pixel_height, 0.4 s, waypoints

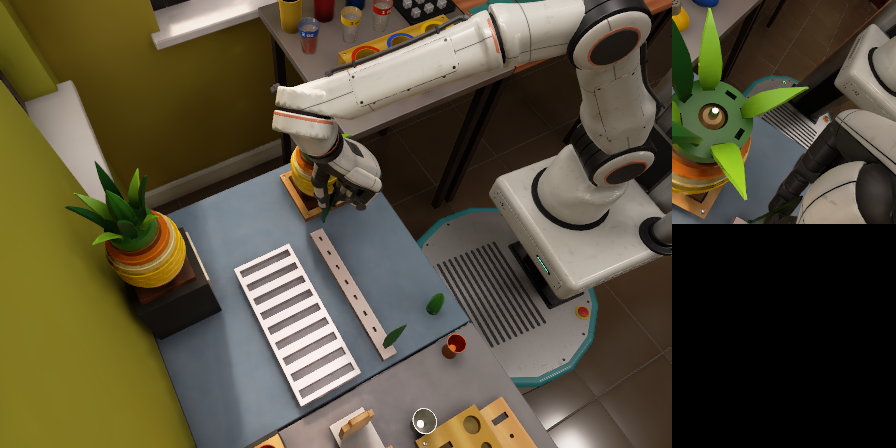R 20 845 514, -24 95 -18, 88 29 38, 0, tips 22 54 176, 24 74 178, 9 64 90, -14 59 81, -31 59 73. Base. Camera 982, 3 88 48, 100 -4 0

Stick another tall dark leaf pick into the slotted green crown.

R334157225505501500501t501511497i502489496m500501499r499501499l500500499
